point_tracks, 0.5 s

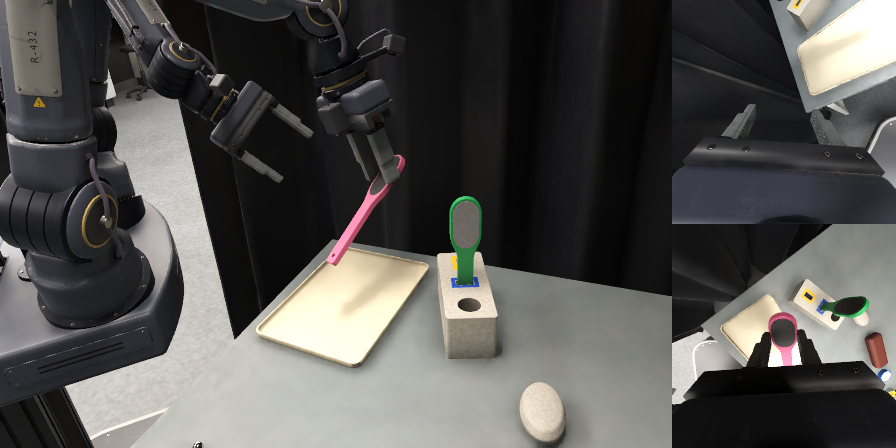R 61 -72 723, 39 85 36, 48 15 -86, 37. L -76 -117 871, 80 56 23, -54 83 -12, 80. Camera 476, -11 -88 -47
0: (346.5, 88.6, 0.680)
1: (368.4, 169.2, 0.748)
2: (391.1, 171.9, 0.699)
10: (228.4, 109.0, 0.844)
11: (272.8, 177.3, 0.866)
12: (306.0, 128.4, 0.877)

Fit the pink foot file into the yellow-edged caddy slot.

0: (338.0, 78.8, 0.649)
1: (390.6, 148.3, 0.711)
2: (403.3, 151.7, 0.667)
10: (228.4, 109.0, 0.844)
11: (272.8, 177.3, 0.866)
12: (306.0, 128.4, 0.878)
